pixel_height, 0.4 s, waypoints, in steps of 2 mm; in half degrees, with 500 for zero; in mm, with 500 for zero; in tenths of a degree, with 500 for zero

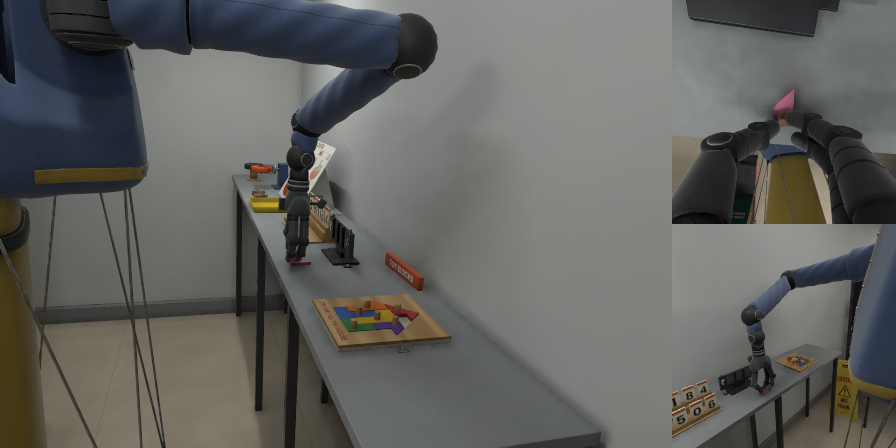R -97 435 1352, -5 100 -4, 32 -2 -95, 10, tips 0 -17 177, 15 11 177, -15 20 178. Base. Camera 1321, 1 25 97, 100 -5 0

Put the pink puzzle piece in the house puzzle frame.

R292242456500500500490t500504500i500495498m500500500 B500500500
